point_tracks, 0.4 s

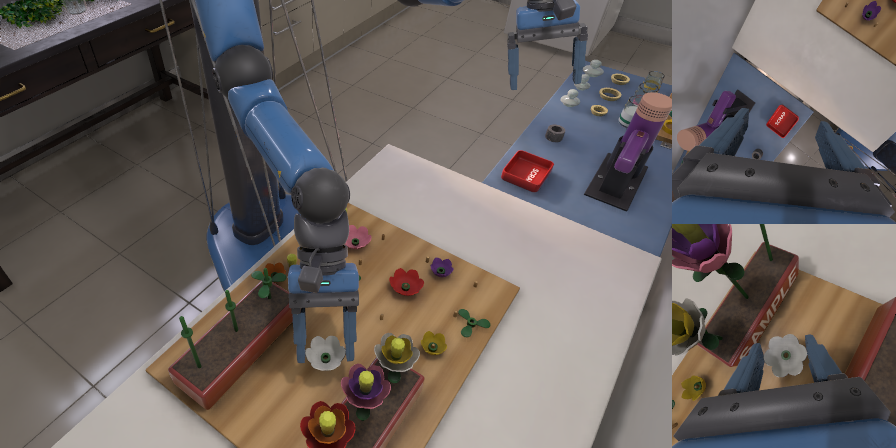R -15 181 726, 2 98 18, -100 3 -3, 58. L 373 -260 907, 17 85 50, -96 2 29, 94. Base. Camera 711, 0 -71 -71
0: (322.1, 268.3, 0.705)
1: (351.8, 348.5, 0.728)
2: (297.1, 350.6, 0.725)
10: (546.2, 6.1, 0.847)
11: (510.1, 80.8, 0.923)
12: (578.8, 73.9, 0.890)
base: (0.000, 0.000, 0.000)

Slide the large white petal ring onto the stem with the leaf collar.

0: (305.8, 218.3, 0.675)
1: (333.0, 305.2, 0.695)
2: (277.9, 304.0, 0.697)
10: (546.2, 6.0, 0.847)
11: (510.1, 80.7, 0.923)
12: (578.8, 73.8, 0.890)
